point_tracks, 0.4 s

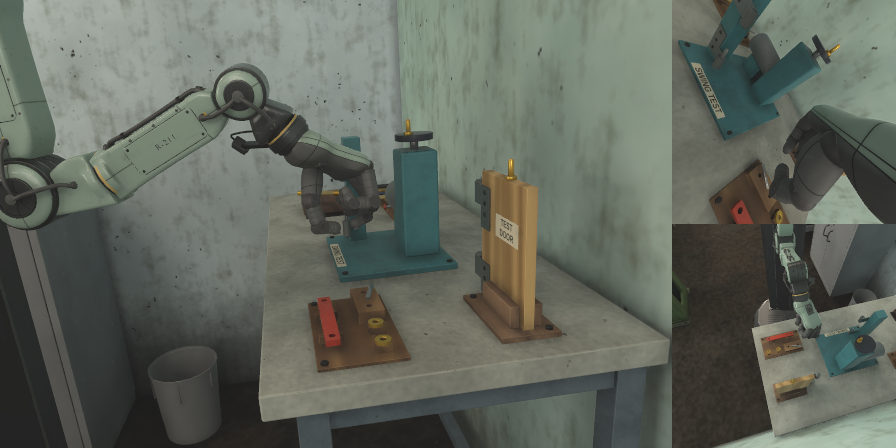R 22 13 767, 23 97 4, 86 -23 45, 10, tips 22 34 128, 24 73 130, 8 52 89, -13 48 79. Camera 339, -8 -96 -27
0: (330.7, 155.9, 0.762)
1: (340.7, 233.8, 0.760)
2: (356.9, 229.4, 0.774)
3: (0.022, 0.034, 0.128)
4: (0.024, 0.073, 0.130)
5: (0.008, 0.052, 0.089)
6: (-0.013, 0.048, 0.079)

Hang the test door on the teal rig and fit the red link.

0: (342.7, 167.6, 0.737)
1: (346.1, 247.8, 0.748)
2: (360.5, 245.3, 0.753)
3: (0.023, 0.038, 0.128)
4: (0.024, 0.072, 0.129)
5: (0.007, 0.052, 0.089)
